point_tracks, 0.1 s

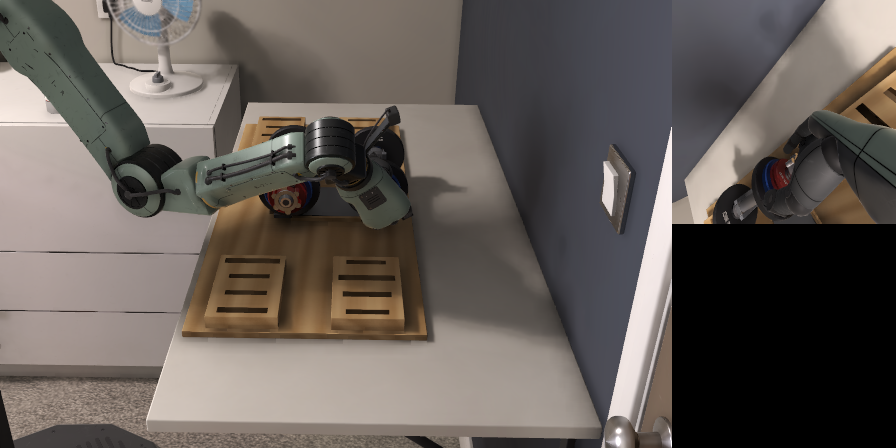R 90 -69 1396, 8 -23 97, 52 84 16, 43, tips 20 13 149, 19 99 150, 8 52 89, -14 49 79. Base. Camera 738, 1 -88 -48
0: (385.7, 196.9, 1.280)
1: (377.6, 167.3, 1.391)
2: (396.1, 198.4, 1.401)
3: (0.020, 0.013, 0.149)
4: (0.019, 0.099, 0.150)
5: (0.008, 0.052, 0.089)
6: (-0.014, 0.049, 0.079)
base: (0.000, 0.000, 0.000)

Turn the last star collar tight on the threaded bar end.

0: (381.1, 196.8, 1.282)
1: (373.4, 166.8, 1.392)
2: (391.8, 197.9, 1.403)
3: (0.020, 0.014, 0.149)
6: (-0.014, 0.049, 0.080)
